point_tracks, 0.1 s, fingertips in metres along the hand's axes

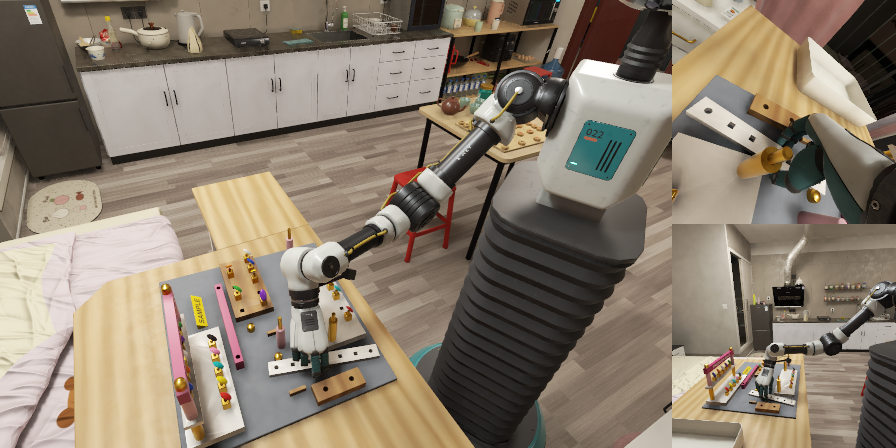R -44 301 871, -5 78 62, 22 61 -76, 35, tips 16 21 125, 24 72 125, 7 72 125, -10 40 66, -21 39 60. Base. Camera 801, 5 -78 -62
0: (316.0, 324.4, 0.796)
1: (313.1, 347.2, 0.892)
2: (317.5, 369.0, 0.850)
3 thumb: (0.016, 0.021, 0.125)
4 index: (0.024, 0.072, 0.125)
5 middle: (0.007, 0.072, 0.125)
6 ring: (-0.010, 0.040, 0.066)
7 little: (-0.021, 0.039, 0.060)
base: (0.000, 0.000, 0.000)

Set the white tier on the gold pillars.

0: (316.1, 324.3, 0.796)
1: (313.5, 348.9, 0.888)
2: (317.2, 367.2, 0.853)
3 thumb: (0.015, 0.026, 0.125)
4 index: (0.024, 0.067, 0.125)
5 middle: (0.007, 0.067, 0.125)
